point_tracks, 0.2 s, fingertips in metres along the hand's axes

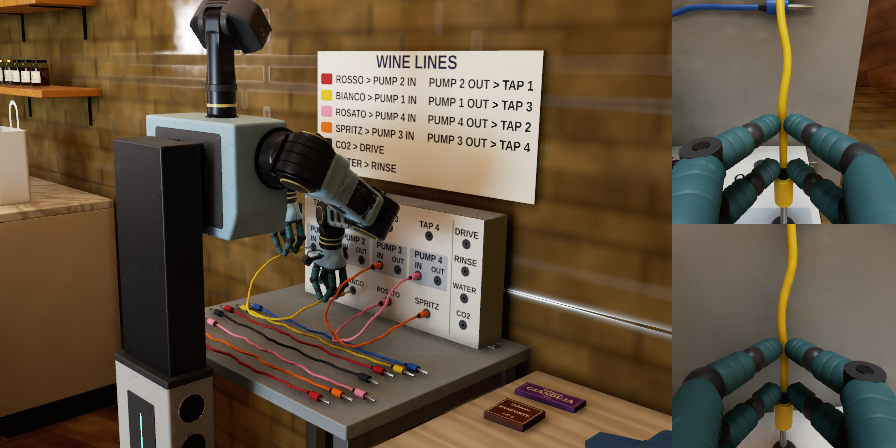R -21 184 2027, -5 95 31, -68 -26 68, 1, tips 19 -9 132, 19 8 132, -19 9 131, -19 -10 132. L -132 69 2125, 2 97 23, -67 -16 73, 1, tips 19 7 132, 19 -10 132, -19 -10 132, -19 10 131. Base. Camera 663, 1 -98 -21
0: (329.3, 250.1, 1.990)
1: (329.8, 294.6, 2.020)
2: (324.4, 292.0, 2.034)
3 thumb: (0.019, -0.009, 0.132)
4 index: (0.019, 0.008, 0.132)
5 middle: (-0.019, 0.009, 0.131)
6 ring: (-0.019, -0.010, 0.132)
10: (285.5, 205.2, 2.097)
11: (284.5, 247.4, 2.132)
12: (289.3, 248.8, 2.117)
13 thumb: (0.019, 0.007, 0.132)
14 index: (0.019, -0.010, 0.132)
15 middle: (-0.019, -0.010, 0.132)
16 ring: (-0.019, 0.010, 0.131)
base: (0.000, 0.000, 0.000)

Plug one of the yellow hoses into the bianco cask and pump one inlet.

0: (332.1, 249.7, 1.998)
1: (332.5, 293.9, 2.028)
2: (327.3, 291.5, 2.042)
3 thumb: (0.018, -0.001, 0.129)
4 index: (0.019, -0.002, 0.128)
5 middle: (-0.019, 0.001, 0.127)
6 ring: (-0.019, -0.001, 0.128)
10: (289.2, 205.0, 2.105)
11: (288.1, 247.2, 2.139)
12: (292.7, 248.5, 2.124)
13 thumb: (0.019, -0.001, 0.129)
14 index: (0.019, 0.001, 0.128)
15 middle: (-0.019, -0.001, 0.128)
16 ring: (-0.019, 0.000, 0.127)
